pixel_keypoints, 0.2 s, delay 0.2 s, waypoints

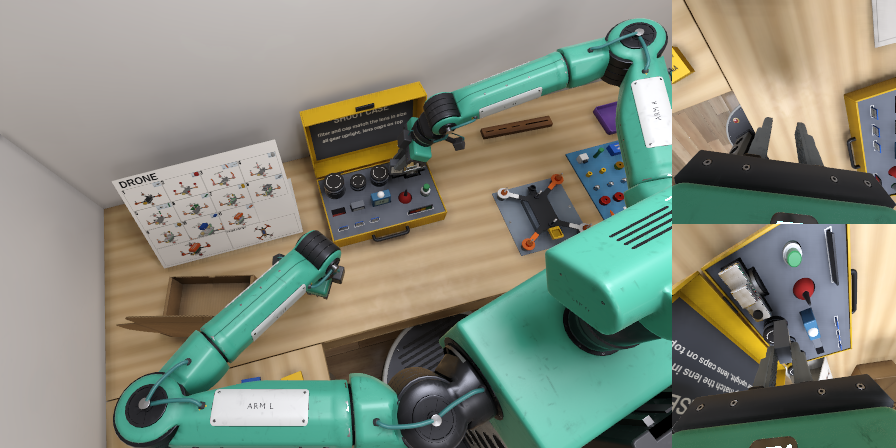R 168 -166 1080, -33 38 86, 0 91 -41, 19. L -20 142 976, 7 40 91, 28 -89 37, 32. Base. Camera 1097, -8 -40 -91

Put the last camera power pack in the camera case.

R541394481522428477523437484 L485563500494571500488601500 B500500500
